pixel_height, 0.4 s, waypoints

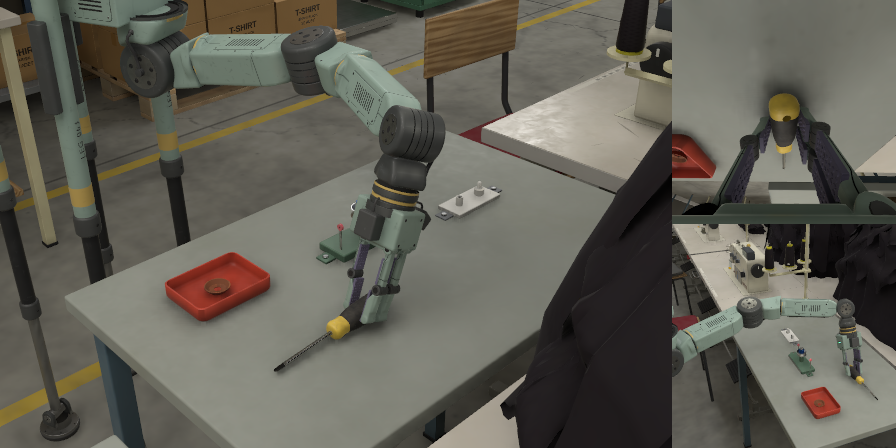R 25 698 980, -27 93 -26, 70 0 -72, 33. Base. Camera 725, -1 50 86, 100 2 0

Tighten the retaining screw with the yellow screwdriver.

R361211149520527473467 B500500500
